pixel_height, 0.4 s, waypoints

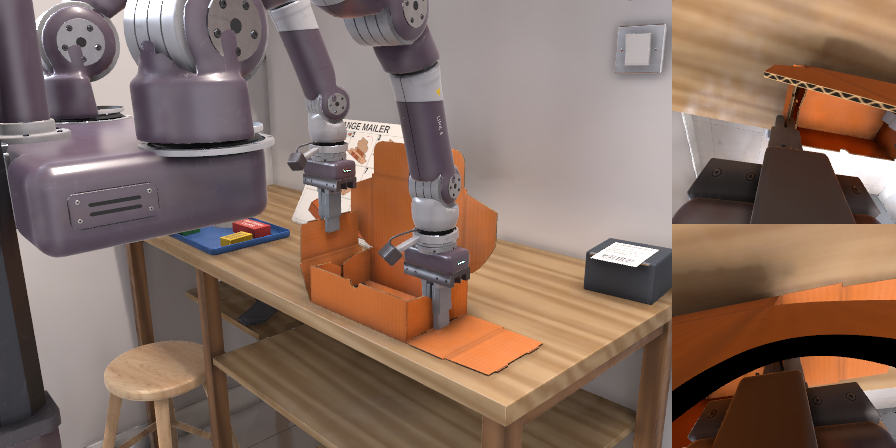R 151 412 912, 3 100 3, 66 0 -75, 6. L -20 302 1101, -1 100 1, 66 2 -75, 2. Base. Camera 428, -1 26 96, 100 3 0

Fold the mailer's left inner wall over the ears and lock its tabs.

R435323007500500500494 L343230121498499499515 B500500500
